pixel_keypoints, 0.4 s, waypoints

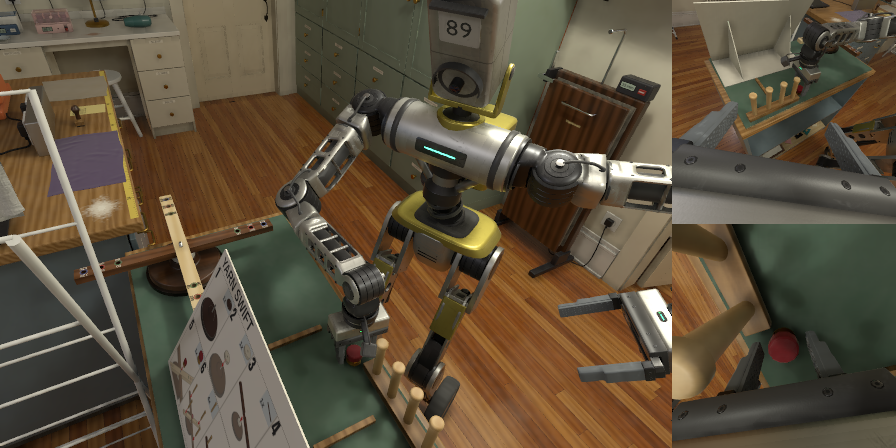R 39 269 855, -5 78 63, -93 19 -31, 54. L 357 171 607, -88 25 40, 21 -55 81, 110. Base. Camera 783, 5 -77 -63

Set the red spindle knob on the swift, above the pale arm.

R522636502524687494510693509 L835652500 B500500500
